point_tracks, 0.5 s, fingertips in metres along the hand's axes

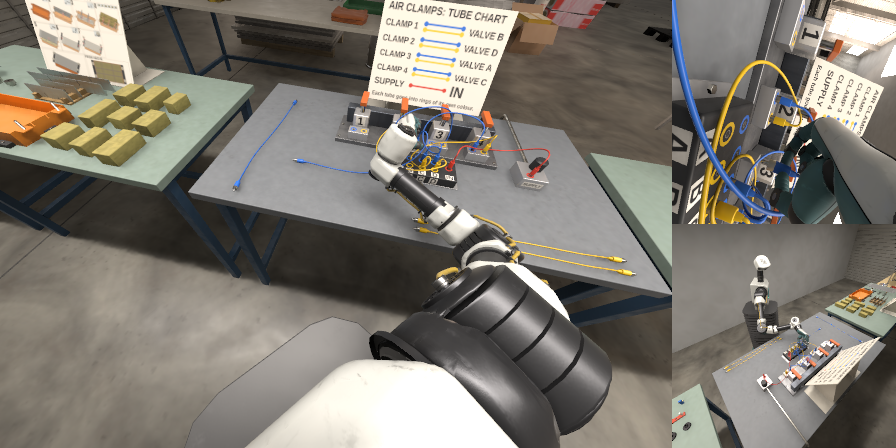R 260 -261 706, 82 1 58, -35 -78 51, 2, tips 18 34 106, 19 56 108, 7 45 63, -10 43 55, -23 42 51. Base. Camera 504, 6 -58 -82
0: (392.1, 130.7, 0.637)
1: (419.5, 142.2, 0.700)
2: (415.8, 138.1, 0.711)
3 thumb: (0.018, 0.034, 0.106)
4 index: (0.019, 0.056, 0.108)
5 middle: (0.007, 0.045, 0.063)
6 ring: (-0.010, 0.043, 0.055)
7 little: (-0.023, 0.042, 0.051)
base: (0.000, 0.000, 0.000)

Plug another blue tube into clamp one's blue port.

0: (372.0, 99.7, 0.597)
1: (395.8, 110.5, 0.680)
2: (391.0, 107.7, 0.689)
3 thumb: (0.019, 0.045, 0.101)
4 index: (0.021, 0.046, 0.102)
6 ring: (-0.011, 0.043, 0.055)
7 little: (-0.022, 0.041, 0.051)
